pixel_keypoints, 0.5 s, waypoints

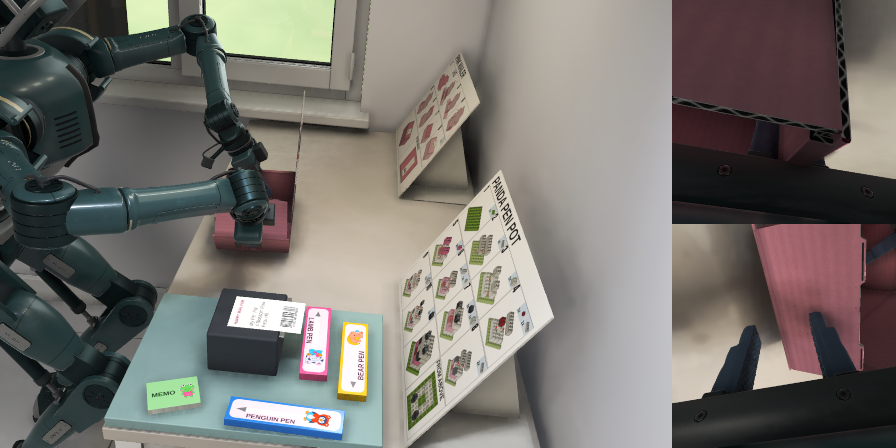R -161 9 1260, -7 29 95, 2 -96 29, 45. L -163 -79 1548, 43 77 47, -2 -51 86, 9. Base. Camera 1534, 8 -86 -51

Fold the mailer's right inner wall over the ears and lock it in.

R417448547418508539420460543 L405396505432453502431458507 B500500500
